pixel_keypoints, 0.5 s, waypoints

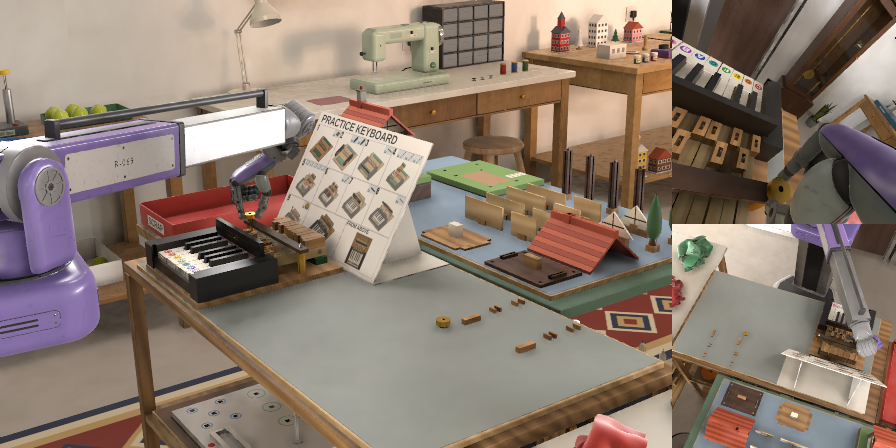R -189 -23 2070, 3 95 31, -99 7 -12, 4, tips 15 31 122, 15 65 123, 6 34 83, -9 31 75, -17 31 66. Base. Camera 714, -4 -95 -31

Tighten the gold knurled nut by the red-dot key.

R410404500416484497410482503t504523492i504478494m500498492r500498493l502499494 B500500500
